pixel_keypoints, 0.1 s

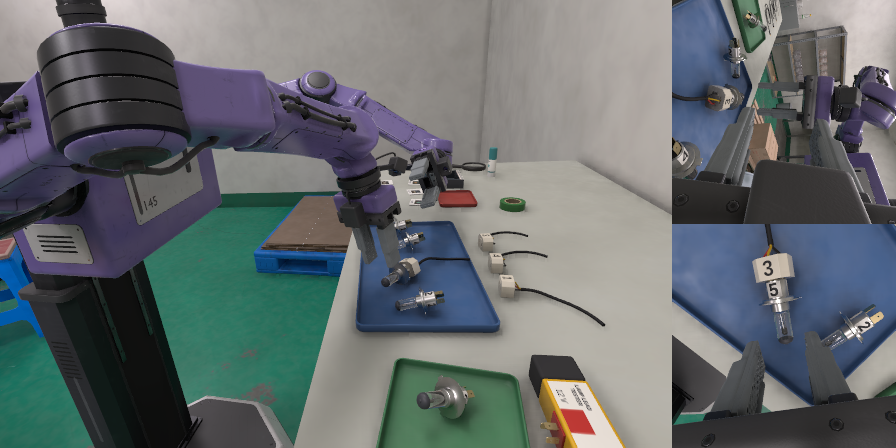R 77 55 650, 29 89 37, 72 5 -69, 38. L 173 -70 761, -34 49 -81, -42 -84 -33, 52. Camera 382, -7 -92 -38

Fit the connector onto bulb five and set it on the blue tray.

R501418447513514462540517459 L593414499579423499591470499
